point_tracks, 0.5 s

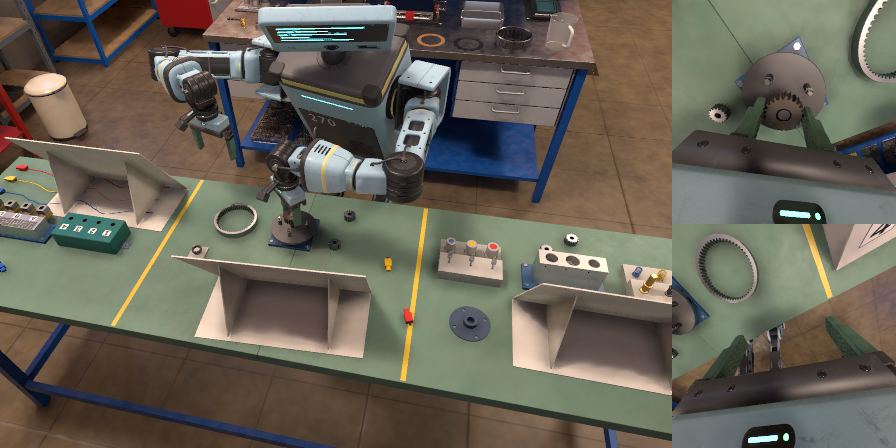R -355 -220 1445, 3 70 72, -88 -32 35, 110. L -126 -24 1385, 4 69 72, -55 -59 59, 50. Base. Camera 1055, -3 -69 -72
0: (206.4, 114.4, 1.359)
1: (233.0, 154.9, 1.422)
2: (198.4, 143.2, 1.468)
10: (286.3, 182.9, 1.298)
11: (284.8, 207.4, 1.406)
12: (297.1, 221.7, 1.364)
base: (0.000, 0.000, 0.000)

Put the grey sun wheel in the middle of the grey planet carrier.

0: (206.5, 114.3, 1.359)
1: (233.1, 154.9, 1.422)
2: (198.5, 143.2, 1.468)
10: (287.0, 186.5, 1.307)
11: (286.5, 211.5, 1.412)
12: (297.0, 223.8, 1.376)
